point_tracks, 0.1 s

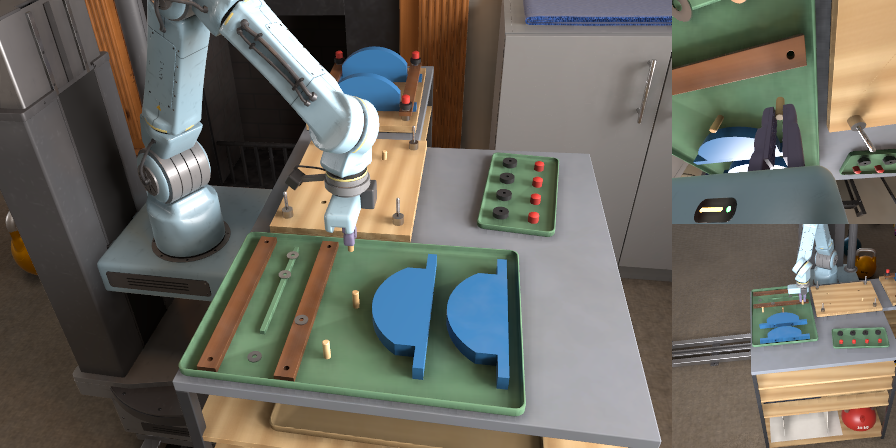R 23 15 1007, 6 82 58, 21 -58 79, 8. Base. Camera 654, -6 -81 -58
0: (345.5, 167.7, 0.938)
1: (347.9, 237.3, 0.996)
2: (351.2, 227.0, 1.018)
base: (0.000, 0.000, 0.000)

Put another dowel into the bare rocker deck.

0: (344.6, 152.8, 0.963)
1: (347.4, 220.1, 1.025)
2: (349.7, 213.2, 1.040)
